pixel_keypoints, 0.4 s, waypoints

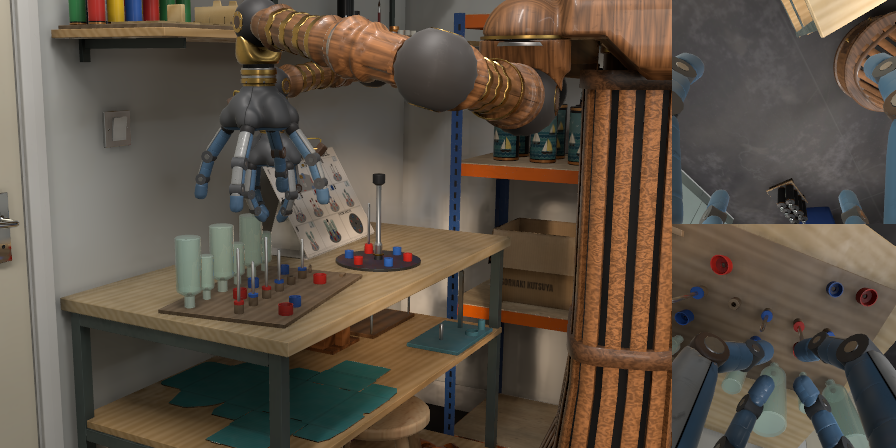R -142 -26 1986, 0 98 19, -74 12 -66, 37, tips 0 -28 179, 28 0 179, 0 28 179, -28 0 179. L -128 -54 1506, 0 98 18, 27 -18 95, 195, tips 0 110 179, 110 0 179, 0 -110 179, -110 0 179. Base. Camera 1357, 0 -98 -18

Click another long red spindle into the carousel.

R429408486440486488418492485t500500500i500500500m500501500r499500500 L423345501445438501401465501 B501500500
